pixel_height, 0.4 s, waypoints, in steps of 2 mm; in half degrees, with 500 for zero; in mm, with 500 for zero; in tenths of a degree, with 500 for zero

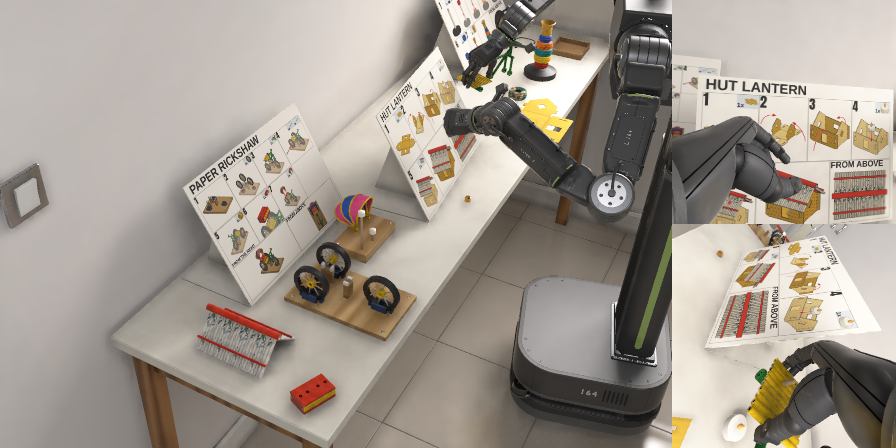R 398 1059 2072, -16 97 18, -82 -3 -57, 67, tips 12 0 105, 19 80 106, 5 80 105, -8 35 47, -18 35 43. L 297 996 1720, 16 68 72, 97 3 -24, 10, tips 13 -24 105, 13 -55 106, 5 -36 62, -8 -34 55, -18 -33 50. Base. Camera 1984, 0 60 80, 100 0 0

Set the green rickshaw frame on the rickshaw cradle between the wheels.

R487082482508535490485t499511500i501495500m501495500r500501499l501499500 L457123494500500500501t500500500i500500500m500500500r500500500l500500500 B500500500
